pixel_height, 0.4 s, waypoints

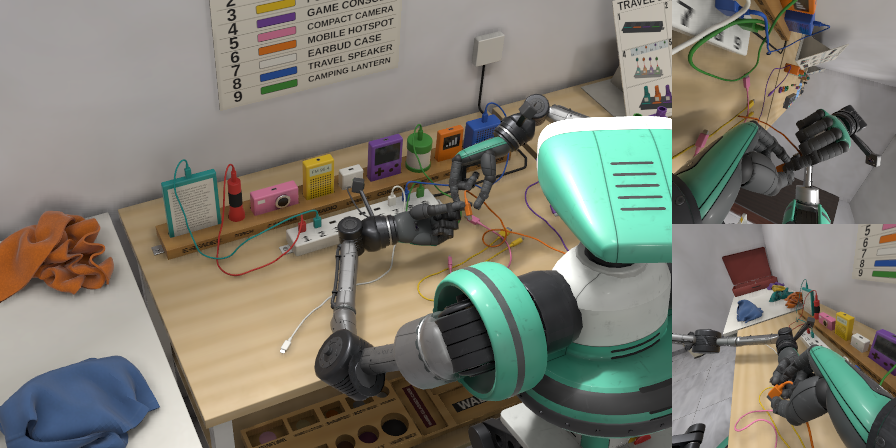R 258 1164 1347, -15 67 -73, -98 0 19, 11, tips 15 28 124, 15 65 126, 6 43 74, -10 40 66, -21 39 60. L 248 1174 1345, 78 -59 -22, -60 -59 -55, 4, tips 12 -33 125, 16 -59 126, 6 -45 62, -10 -43 56, -22 -42 51. Base. Camera 1324, 0 67 74, 100 -1 0

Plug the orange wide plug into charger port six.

R467201159508499491501t500500500i500500499m500500500r500500500l500500500 L461204151500500500496t507485495i502514495m500501501r500500500l500500500
